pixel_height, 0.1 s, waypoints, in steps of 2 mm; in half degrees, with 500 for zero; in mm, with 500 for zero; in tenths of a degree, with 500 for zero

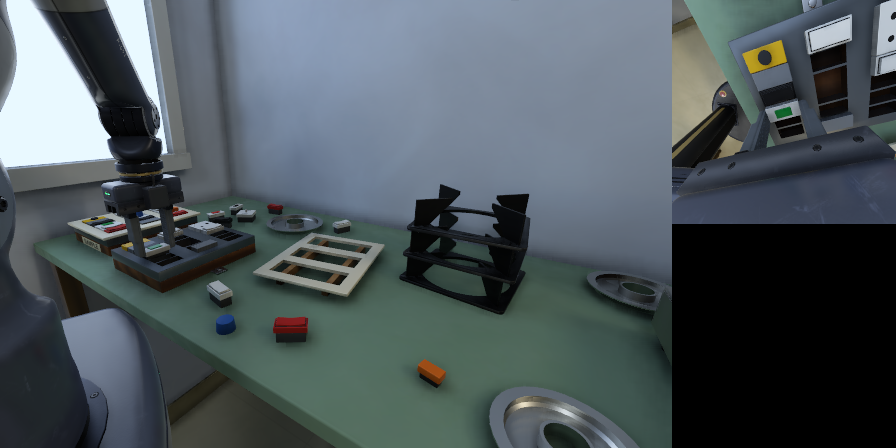R -329 225 539, 0 100 0, 55 0 84, 44. Base. Camera 1085, 0 32 95, 100 -1 0

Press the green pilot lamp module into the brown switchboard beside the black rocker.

R156255420499500500488 B500500500
